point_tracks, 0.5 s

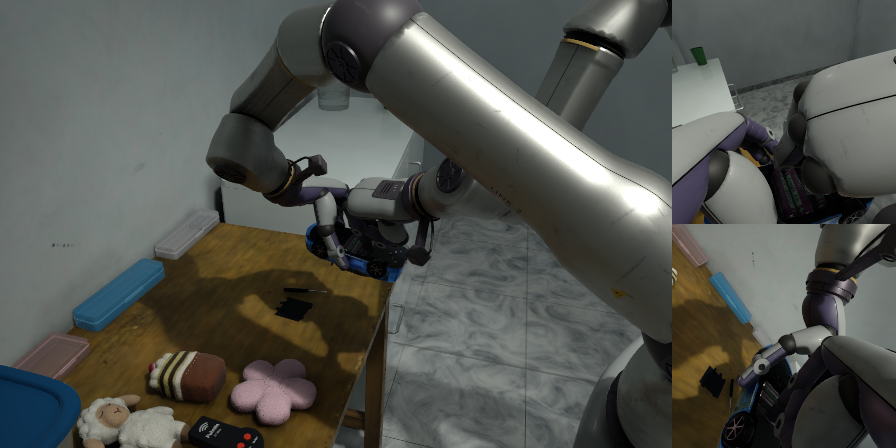R 52 26 850, 1 52 85, -84 -45 28, 0, tips 23 48 88, 22 51 137, 6 36 99, -11 30 88. L 27 35 872, 43 86 27, -38 45 -81, 66, tips 16 -7 137, 26 -89 138, 5 -89 138, -15 -88 134. Camera 612, 0 -88 -47
0: (372.6, 195.5, 0.748)
1: (374.2, 242.7, 0.847)
2: (363.0, 236.7, 0.853)
3: (0.023, 0.048, 0.088)
4: (0.022, 0.051, 0.137)
5: (0.006, 0.036, 0.099)
6: (-0.011, 0.030, 0.088)
10: (318.2, 177.8, 0.840)
11: (341.7, 258.5, 0.838)
12: (361.2, 232.4, 0.907)
13: (0.016, -0.007, 0.137)
14: (0.026, -0.089, 0.138)
15: (0.005, -0.089, 0.138)
16: (-0.015, -0.088, 0.134)

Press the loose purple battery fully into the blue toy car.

0: (383.1, 170.3, 0.760)
1: (383.5, 219.8, 0.860)
2: (372.4, 214.0, 0.865)
4: (0.022, 0.052, 0.137)
5: (0.005, 0.037, 0.099)
10: (317.9, 176.9, 0.840)
11: (343.3, 255.2, 0.843)
12: (359.4, 233.6, 0.901)
13: (0.019, -0.039, 0.133)
14: (0.026, -0.072, 0.136)
15: (0.005, -0.079, 0.136)
16: (-0.016, -0.085, 0.134)
